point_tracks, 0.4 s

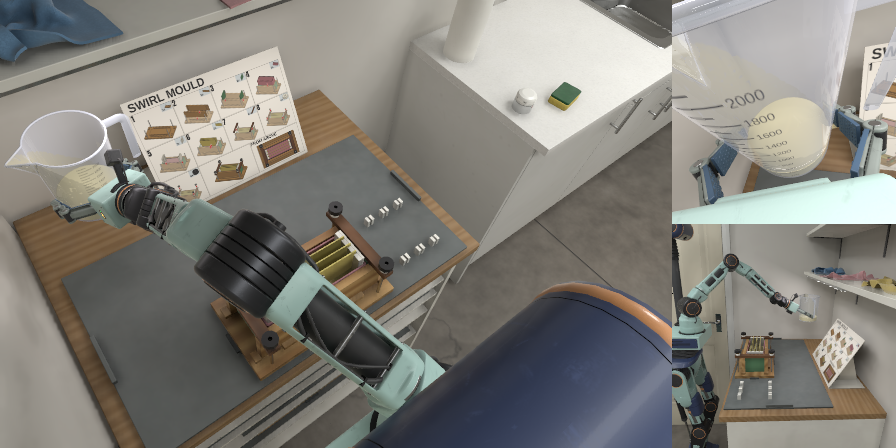R -499 -79 990, -75 -21 62, 59 -63 50, 127. Base. Camera 1052, 8 -57 -82
0: (115.1, 194.3, 0.915)
1: (54.7, 206.2, 0.953)
2: (116.6, 163.3, 1.027)
base: (0.000, 0.000, 0.000)

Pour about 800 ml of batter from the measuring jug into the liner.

0: (98.3, 206.3, 0.980)
1: (45.7, 212.5, 1.024)
2: (102.7, 175.4, 1.090)
